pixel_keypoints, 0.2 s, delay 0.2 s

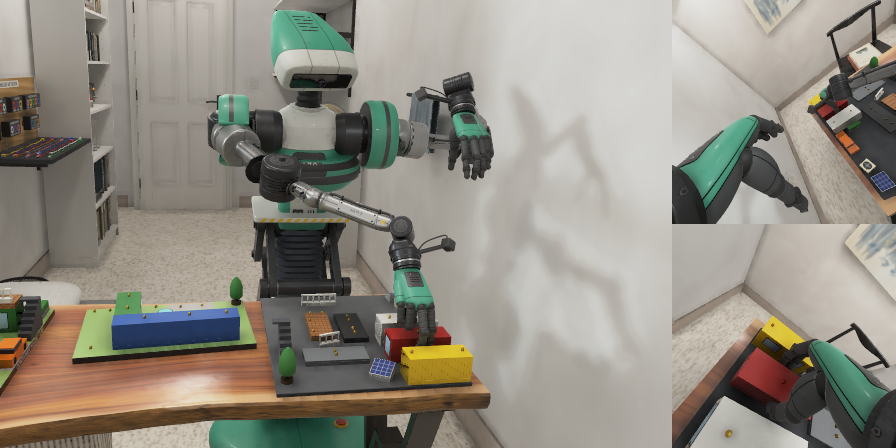R 170 231 1202, -4 96 26, 20 27 -94, 58, tips 15 10 125, 24 83 125, 6 83 125, -10 40 66, -22 39 60. L 298 -130 1387, -6 97 25, -18 -26 95, 96, tips 15 12 123, 21 -106 124, 4 -106 125, -13 -107 122, -28 -104 102. Base. Camera 1336, 5 -97 -25

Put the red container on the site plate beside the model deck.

R585584500575654497586676504t500505500i500495500m500495500r500500500l500500500 L628342500 B500500500
